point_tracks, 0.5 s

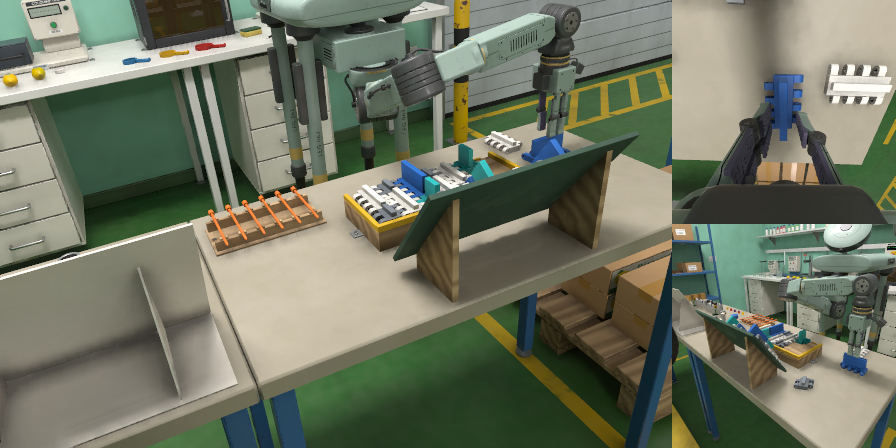R 517 -240 1356, 10 85 51, -43 -43 80, 32. Base. Camera 1462, -10 -86 -51
0: (552.2, 75.6, 1.295)
1: (555.5, 127.5, 1.336)
2: (539.8, 121.4, 1.377)
base: (0.000, 0.000, 0.000)

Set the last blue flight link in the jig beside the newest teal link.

0: (550.8, 90.5, 1.313)
1: (554.6, 141.3, 1.353)
2: (539.0, 135.0, 1.395)
